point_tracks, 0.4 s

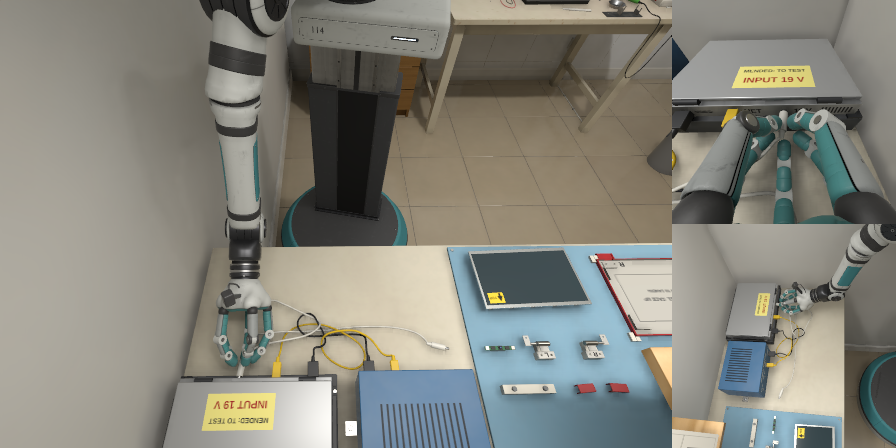R -183 257 642, 1 99 -15, -58 12 80, 22, tips 0 -18 147, 19 -6 147, 12 16 147, -11 16 147, -18 -6 147. Base. Camera 1525, 0 -57 -82
0: (243.3, 292.1, 0.660)
1: (245.0, 357.2, 0.626)
2: (237.4, 353.0, 0.659)
3: (0.000, -0.018, 0.147)
4: (0.019, -0.006, 0.147)
5: (0.012, 0.016, 0.147)
6: (-0.011, 0.016, 0.147)
7: (-0.018, -0.006, 0.147)
base: (0.000, 0.000, 0.000)

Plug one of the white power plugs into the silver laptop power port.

0: (243.2, 292.1, 0.660)
1: (242.9, 356.1, 0.635)
2: (239.2, 354.0, 0.651)
3: (0.000, -0.009, 0.147)
4: (0.010, -0.003, 0.147)
5: (0.006, 0.008, 0.147)
6: (-0.005, 0.007, 0.147)
7: (-0.009, -0.003, 0.147)
